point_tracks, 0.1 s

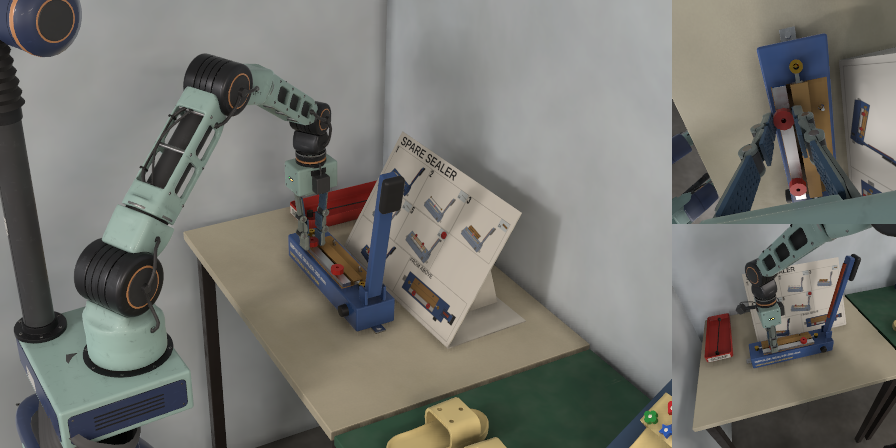R -51 28 2144, 0 87 50, 86 -26 45, 25. Camera 1979, 0 -87 -50
0: (310.5, 186.3, 2.085)
1: (302.3, 238.7, 2.134)
2: (320.5, 233.2, 2.154)

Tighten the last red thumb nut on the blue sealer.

0: (309.5, 186.4, 2.084)
1: (305.9, 236.2, 2.143)
2: (315.2, 235.8, 2.144)
